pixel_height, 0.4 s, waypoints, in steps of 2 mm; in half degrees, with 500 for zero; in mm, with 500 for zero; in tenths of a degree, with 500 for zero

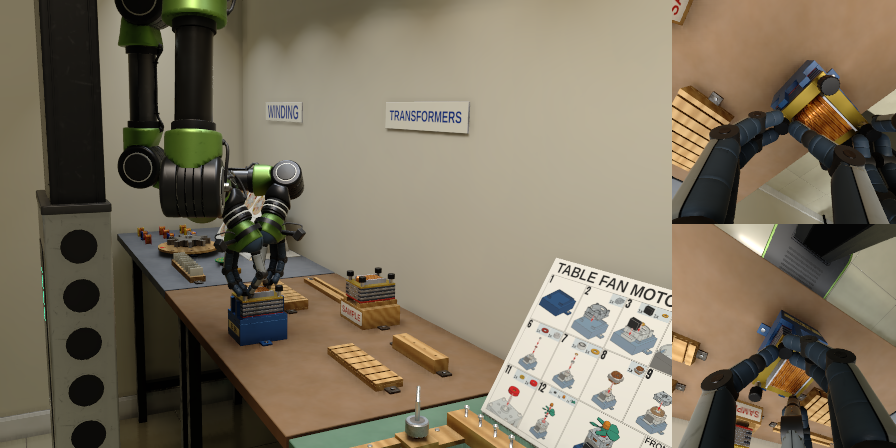R -194 392 1398, 1 100 6, -88 -2 47, 7, tips 0 -14 144, 12 7 146, -12 12 147. L -150 392 1491, -4 100 3, -44 1 -90, 7, tips 0 13 145, 12 -9 146, -12 -12 147. Base. Camera 1340, 0 17 98, 100 -2 0

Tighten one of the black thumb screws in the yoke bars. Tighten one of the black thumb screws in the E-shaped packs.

R245287474499448500506t500497500i500502500m500502500 L268277474500447501507t500503500i500497500m500497500 B500500500
